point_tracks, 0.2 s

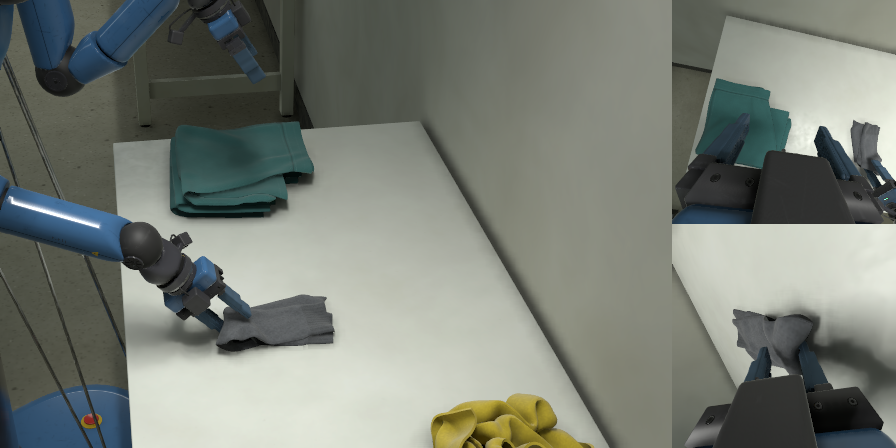R -176 160 1726, 61 56 55, -76 61 22, 41. L -158 -303 1906, 48 66 58, 21 55 -81, 94. Base. Camera 1965, 4 -83 -56
0: (183.1, 279.5, 1.660)
1: (245.2, 306.5, 1.719)
2: (219.0, 327.4, 1.733)
10: (216.3, 12.5, 1.836)
11: (255.6, 75.4, 1.860)
12: (246.7, 49.7, 1.952)
base: (0.000, 0.000, 0.000)

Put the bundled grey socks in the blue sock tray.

0: (171.3, 276.6, 1.659)
1: (233.8, 303.8, 1.719)
2: (207.7, 324.7, 1.732)
10: (216.3, 12.4, 1.836)
11: (255.6, 75.3, 1.860)
12: (246.6, 49.7, 1.952)
